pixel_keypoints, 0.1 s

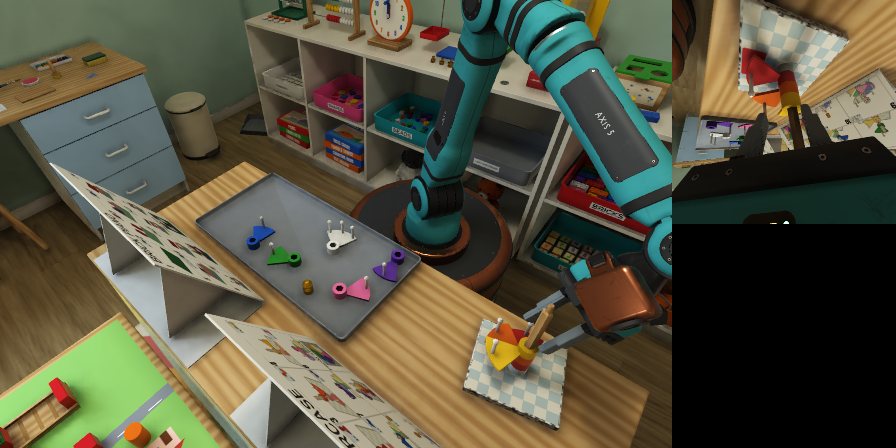R 328 172 627, -58 62 54, 7 69 -72, 46. Camera 688, -6 -72 -69

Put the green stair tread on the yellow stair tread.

R749542576677584558697631563
